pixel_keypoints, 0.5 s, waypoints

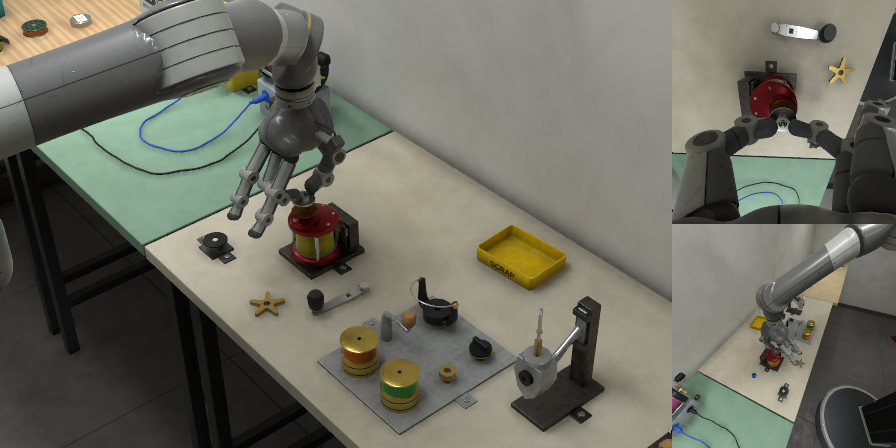R -54 -46 1782, 4 80 60, -79 39 -47, 12, tips 0 -20 158, 30 110 169, 0 15 160, -30 109 169. Camera 1159, -4 -80 -60

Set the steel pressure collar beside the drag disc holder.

R460336490470429489459437492t500508496i500501500m500488495r500491505
